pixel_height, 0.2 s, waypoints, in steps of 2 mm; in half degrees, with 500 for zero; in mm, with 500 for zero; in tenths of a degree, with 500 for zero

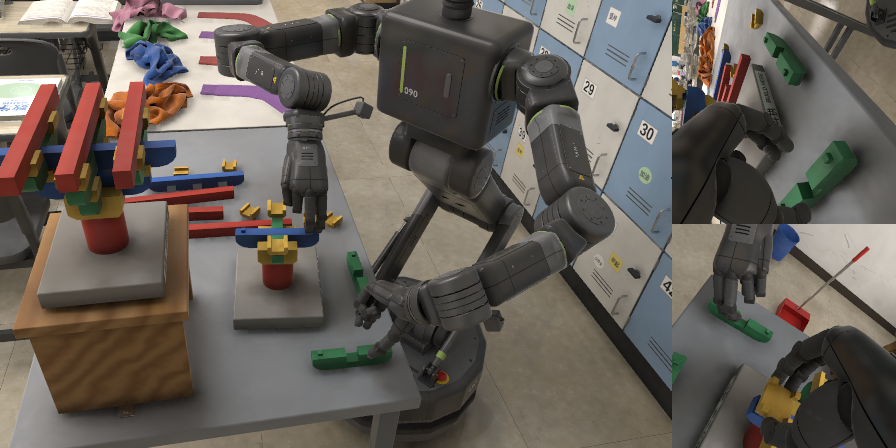R -8 596 812, 0 100 0, 8 0 -100, 29, tips 15 23 124, 24 68 125, 6 68 125, -10 43 56, -22 42 51. L 93 707 646, -49 87 -9, 18 0 -98, 49, tips 15 -15 124, 24 -79 126, 6 -79 125, -10 -40 66, -21 -39 60. Base. Camera 1571, 3 60 80, 100 -5 0

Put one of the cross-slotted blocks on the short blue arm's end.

R311218487500500500486t501514497i499493498m500493498r500500500l501500501 L368333432500500500499t500500500i500499500m500500500r500500500l500500500 B500500500
